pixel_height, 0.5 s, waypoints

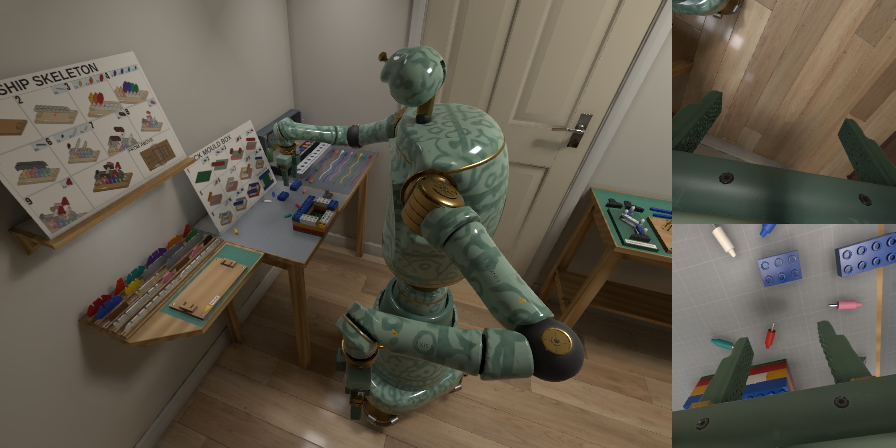R -187 682 1192, 0 100 -1, 38 0 93, 62. L 47 708 352, 0 100 0, -10 0 -100, 110. Base. Camera 792, 0 61 79, 100 0 0

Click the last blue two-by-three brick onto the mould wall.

R282186054501501502500 L356384084 B500500500
